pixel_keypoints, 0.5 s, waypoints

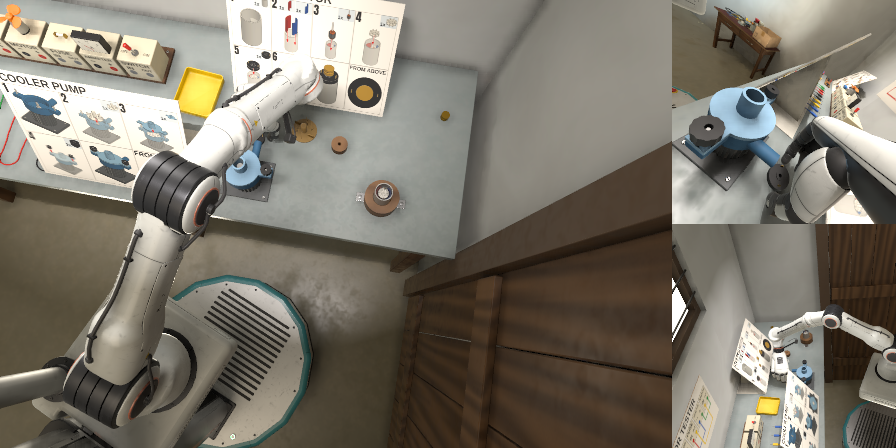R -214 -238 1162, -1 22 98, -100 -7 1, 33, tips 21 29 176, 22 105 178, 9 62 106, -14 57 94, -30 55 85. Camera 1114, 1 -21 -98

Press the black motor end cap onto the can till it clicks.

R412337505432369504409367504t500500500i499499500m500500500r500501500l500500500
